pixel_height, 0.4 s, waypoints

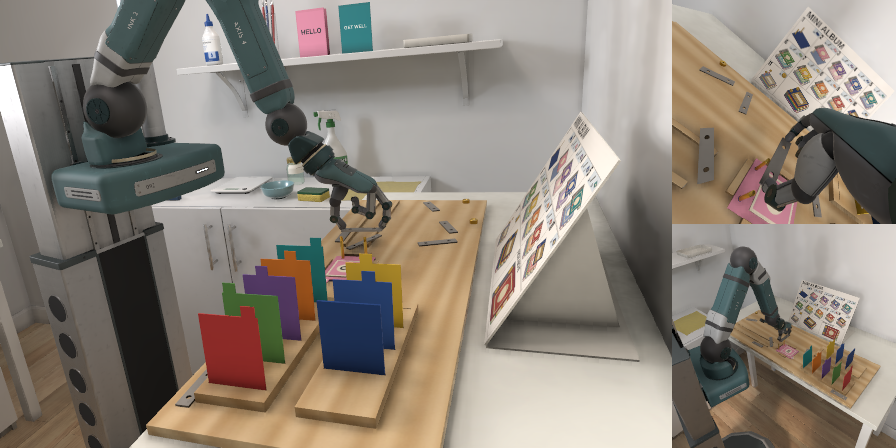R 21 323 959, 5 100 6, 95 -3 -33, 42, tips 15 9 118, 15 88 118, 6 44 63. Base. Camera 414, -3 31 95, 100 9 0

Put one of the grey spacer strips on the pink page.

R350229080500497500484t499506499i501490499m500500500 B500500500
